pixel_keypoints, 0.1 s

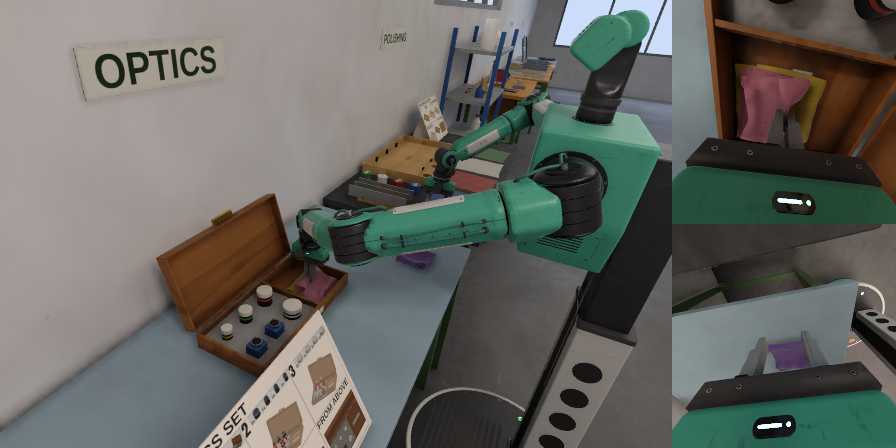R 384 -56 1584, -13 92 37, 88 28 -37, 50. L -84 171 1296, -5 87 48, -89 -26 38, 4. Base. Camera 829, 6 -87 -48

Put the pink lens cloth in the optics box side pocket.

R603434500 L473531501471577500474579502 B500500500
